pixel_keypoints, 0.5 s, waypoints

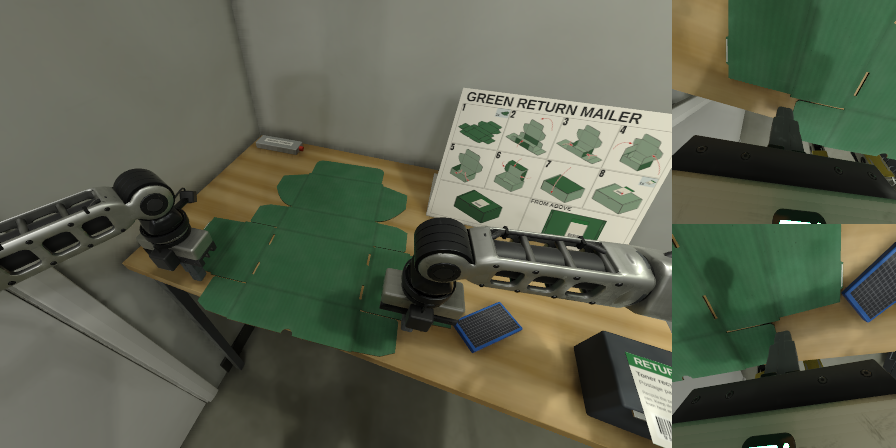R 125 173 471, 0 69 73, 97 18 -17, 0. L -278 100 545, 0 69 73, 97 18 -17, 0. Base. Head 1 47. Camera 1348, 0 -68 -73

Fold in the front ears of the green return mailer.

R583608547562653539573657540 L342526533371583528362580528 B500500500
